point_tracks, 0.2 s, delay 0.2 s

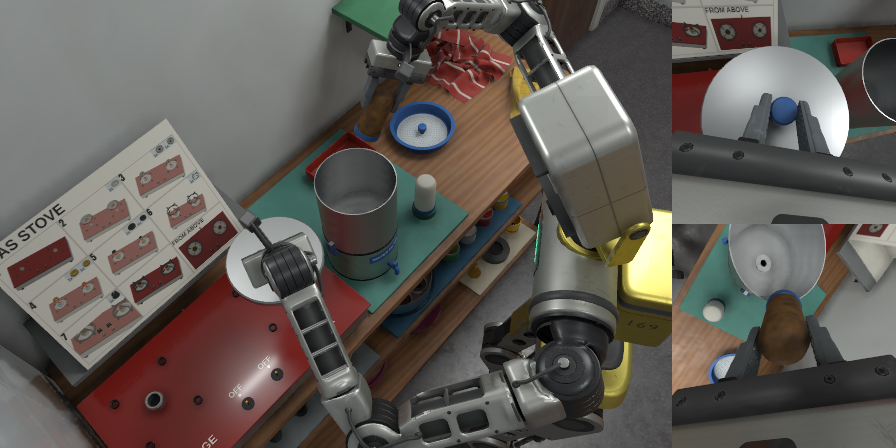R 85 -235 1172, -29 64 72, -95 -8 -31, 49. L -114 49 1076, -22 -9 97, 90 -41 17, 29. Base. Camera 1276, -9 -54 -84
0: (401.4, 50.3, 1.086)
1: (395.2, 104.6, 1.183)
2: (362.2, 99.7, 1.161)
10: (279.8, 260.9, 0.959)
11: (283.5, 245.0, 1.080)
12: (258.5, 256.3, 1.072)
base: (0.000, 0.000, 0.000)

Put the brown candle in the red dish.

0: (421.1, 53.0, 1.153)
1: (402.6, 108.0, 1.234)
2: (377.2, 95.8, 1.219)
10: (280.0, 260.7, 0.959)
11: (281.0, 246.0, 1.078)
12: (261.2, 255.0, 1.072)
